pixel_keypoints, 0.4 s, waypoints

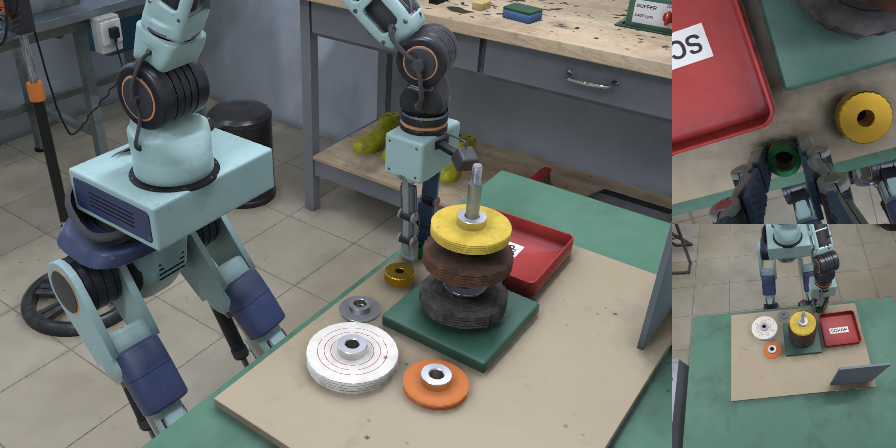R 119 24 1084, 1 85 53, -63 42 -66, 27. Base. Camera 630, 0 -85 -53

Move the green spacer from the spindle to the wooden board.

R584415500591510505568538495 B500500500
